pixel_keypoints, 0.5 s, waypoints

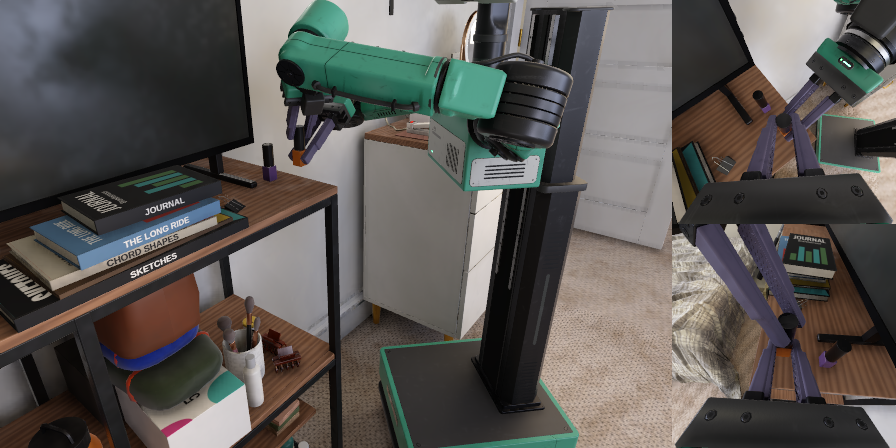R -66 -128 859, -48 82 -32, -79 -25 56, 20. L -67 -168 837, -20 42 89, 95 -15 28, 20. Camera 1219, -2 -90 -43

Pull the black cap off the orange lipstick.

R495326500470398503457395498 L472293500471358499454362501
